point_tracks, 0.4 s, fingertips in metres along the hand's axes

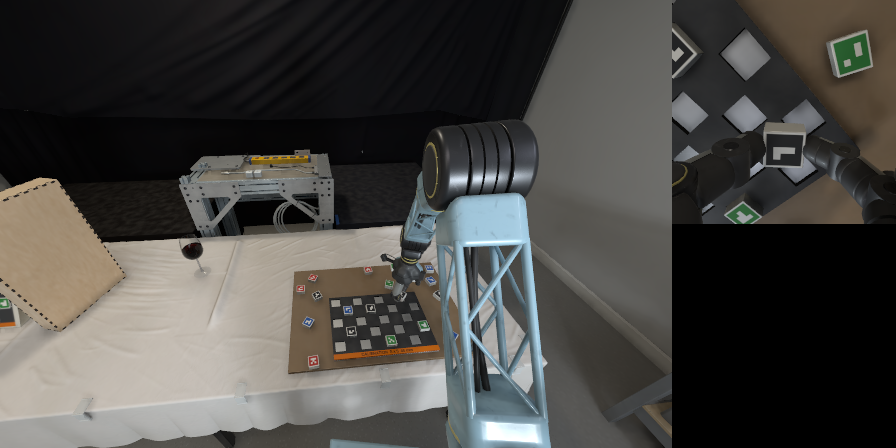R 253 267 938, 0 81 58, 62 -46 64, 28, tips 0 -27 175, 30 102 174, 0 25 178, -30 95 176. Base. Head 5 35. Camera 1584, 0 -82 -58
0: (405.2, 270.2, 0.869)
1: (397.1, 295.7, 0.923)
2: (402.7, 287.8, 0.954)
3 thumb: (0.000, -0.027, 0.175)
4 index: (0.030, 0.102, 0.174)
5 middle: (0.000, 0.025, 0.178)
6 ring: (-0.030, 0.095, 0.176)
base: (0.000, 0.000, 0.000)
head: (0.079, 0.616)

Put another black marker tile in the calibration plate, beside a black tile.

0: (387.4, 268.6, 0.878)
1: (379.6, 290.9, 0.945)
2: (387.5, 289.2, 0.952)
3 thumb: (0.000, -0.010, 0.169)
4 index: (0.030, 0.108, 0.170)
5 middle: (0.000, -0.001, 0.167)
